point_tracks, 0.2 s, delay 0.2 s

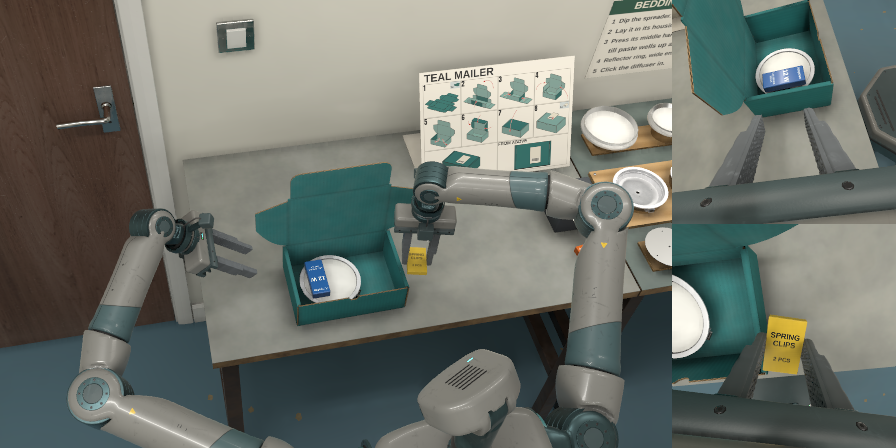R 185 78 1870, -4 62 78, 100 4 2, 44. L -193 80 1782, 64 29 72, 22 82 -53, 50. Base. Camera 1623, 5 -62 -78
0: (422.6, 224.3, 1.776)
1: (402.1, 256.4, 1.869)
2: (430.1, 257.6, 1.871)
10: (204.9, 244.9, 1.696)
11: (249.0, 273.3, 1.763)
12: (243.7, 246.3, 1.800)
base: (0.000, 0.000, 0.000)

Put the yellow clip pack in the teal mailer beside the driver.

0: (354.5, 226.4, 1.785)
1: (338.0, 260.7, 1.874)
2: (363.6, 256.4, 1.885)
10: (204.8, 244.9, 1.696)
11: (248.9, 273.3, 1.763)
12: (243.6, 246.3, 1.800)
